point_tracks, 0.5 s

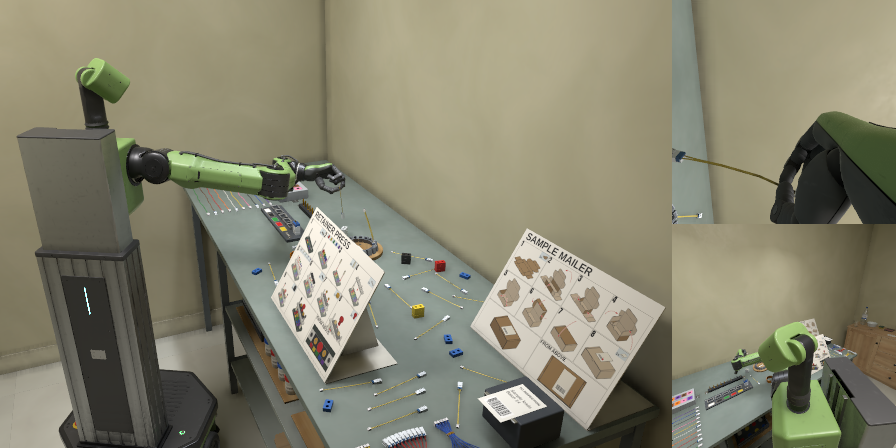R 20 -118 2054, 68 63 -38, 73 -56 39, 0, tips 18 38 106, 19 51 107, 7 43 71, -10 40 63. Base. Camera 913, -1 -91 -41
0: (317.2, 167.7, 2.100)
1: (338.6, 190.1, 2.050)
2: (342.9, 186.9, 2.058)
3: (0.018, 0.038, 0.106)
4: (0.019, 0.051, 0.107)
5: (0.007, 0.043, 0.071)
6: (-0.010, 0.040, 0.063)
base: (0.000, 0.000, 0.000)

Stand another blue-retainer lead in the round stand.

0: (326.8, 171.5, 2.081)
1: (344.9, 193.4, 2.014)
2: (349.7, 190.7, 2.021)
3: (0.018, 0.039, 0.105)
4: (0.020, 0.050, 0.107)
5: (0.006, 0.043, 0.071)
6: (-0.010, 0.040, 0.064)
